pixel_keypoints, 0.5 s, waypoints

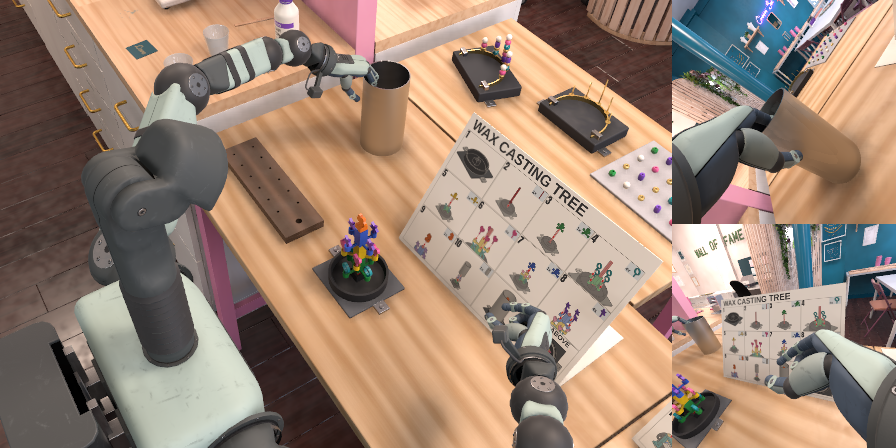R 249 135 1047, -48 -24 85, 84 -41 36, 11, tips 13 23 104, 13 55 105, 5 37 62, -9 34 55. L 58 -278 1478, 28 55 79, -91 41 4, 17, tips 13 -25 105, 17 -54 105, 3 -54 105, -11 -55 102. Base. Camera 1093, 1 -65 -76

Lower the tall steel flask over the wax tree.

R721676499655637500667625499t500500500i500500500m500500500r500500499 L511242501522308500530302500t500491500i500511500m500510500r500501500 B500500500
